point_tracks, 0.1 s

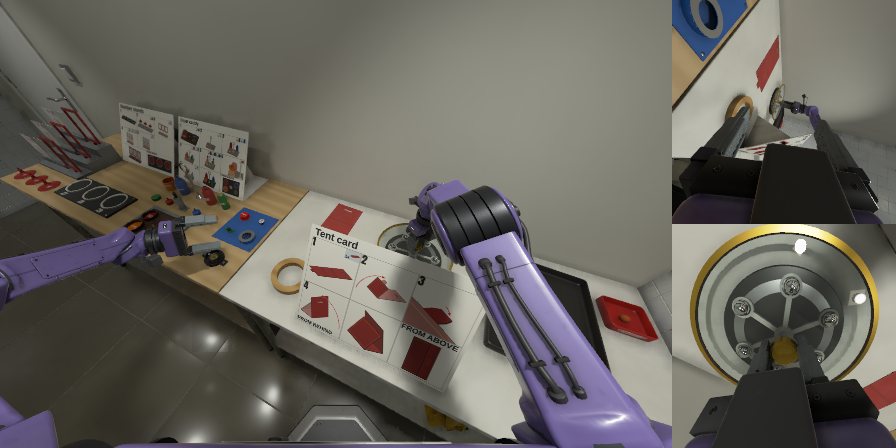R 278 75 775, 0 70 72, -91 30 -29, 37. L -357 27 657, 88 -13 46, 22 -75 -62, 94. Base. Head 0 46. Camera 672, 0 -70 -72
0: (425.3, 220.3, 0.689)
1: (421.7, 242.1, 0.783)
2: (408.6, 247.5, 0.767)
10: (162.9, 239.0, 0.602)
11: (210.8, 217.3, 0.622)
12: (215.6, 245.6, 0.693)
base: (0.000, 0.000, 0.000)
head: (0.002, 0.801)

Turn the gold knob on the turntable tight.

0: (425.4, 219.8, 0.687)
1: (422.1, 240.4, 0.786)
2: (408.3, 248.5, 0.761)
10: (162.9, 239.1, 0.601)
11: (210.7, 217.4, 0.622)
12: (215.5, 245.6, 0.693)
base: (0.000, 0.000, 0.001)
head: (0.000, 0.798)
